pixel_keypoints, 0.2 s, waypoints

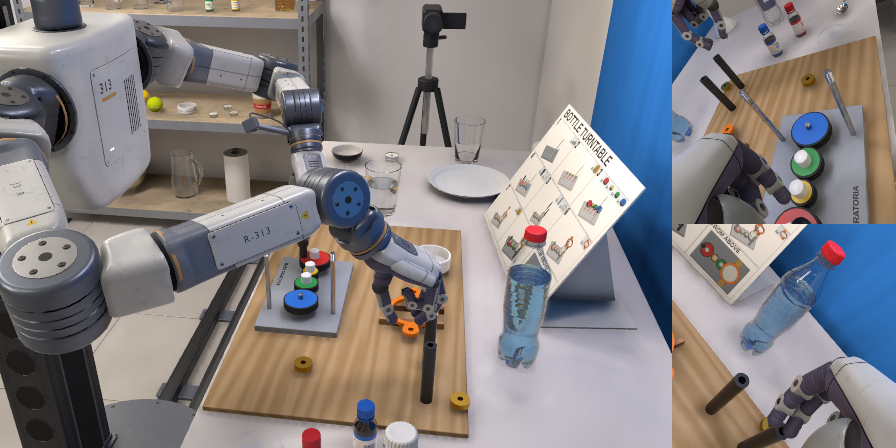R 96 124 921, 0 89 47, 98 -9 16, 21, tips 15 28 124, 24 65 125, 6 65 125, -10 40 66, -21 39 60. L -62 6 1232, -13 90 43, -39 -44 81, 17, tips 15 -25 124, 15 -69 126, 7 -43 74, -10 -40 66, -21 -40 59. Camera 689, 0 -89 -46

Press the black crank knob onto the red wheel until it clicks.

R572519500552635500584630500t500501500i500500500m500500500r500500500l500500500 L465419498463503500468513504t500500500i500500500m500500500r500500501l500500500
